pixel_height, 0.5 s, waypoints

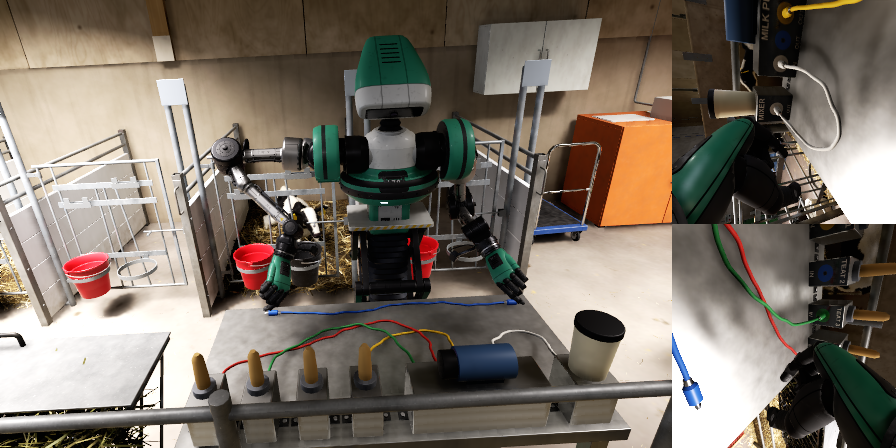R -239 665 964, -68 73 0, 31 29 -91, 22, tips 15 21 124, 15 73 125, 7 43 74, -10 40 66, -22 39 60. L 485 664 939, 66 73 -16, 23 1 97, 21, tips 15 -21 124, 15 -72 126, 7 -43 74, -10 -41 66, -21 -39 59. Base. Camera 771, -2 41 91, 100 5 0

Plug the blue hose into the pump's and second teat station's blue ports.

R272303056469533498501t500500500i500500500m500500500r500500500l500500499 L514294052502475501501t501500500i500500500m500500500r500500500l500500500 B500500500
